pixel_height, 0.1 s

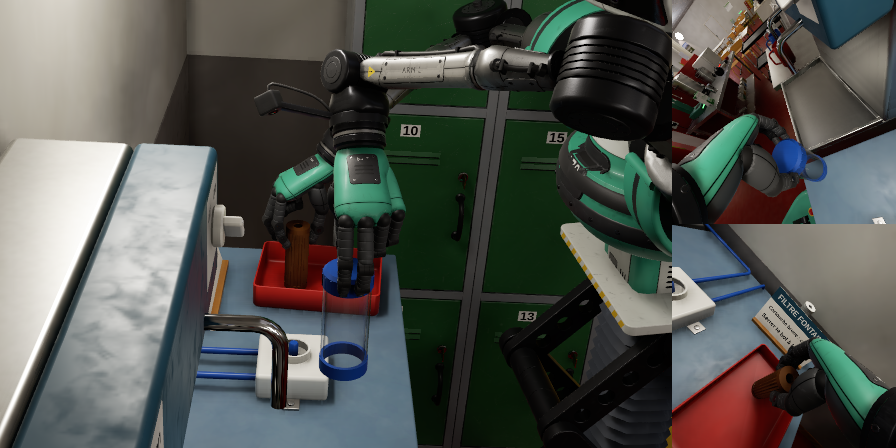R -19 792 1464, 1 100 0, -97 1 -24, 29, tips 16 22 125, 24 66 125, 6 67 125, -10 43 56, -22 42 51. L 45 591 1021, 0 100 0, -15 0 99, 49, tips 14 -15 124, 24 -79 126, 6 -79 125, -10 -43 56, -22 -42 51. Base. Camera 885, 3 46 89, 100 -5 0

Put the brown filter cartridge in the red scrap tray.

R296237092500502500487t500499500i500501500m500501500r500499500l501500500 L346269295500500500485t505454483i496528493m501523493r500500500l501501501 B500500500
